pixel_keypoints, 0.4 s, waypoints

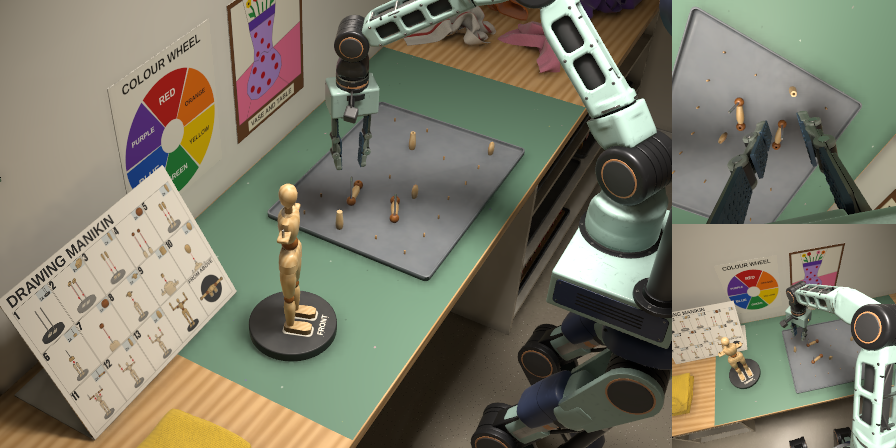R 29 -138 1915, -1 73 68, -97 14 -17, 37. Base. Camera 1339, 0 -76 -65

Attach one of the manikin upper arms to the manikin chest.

R523338586534407576510401586 B500500500
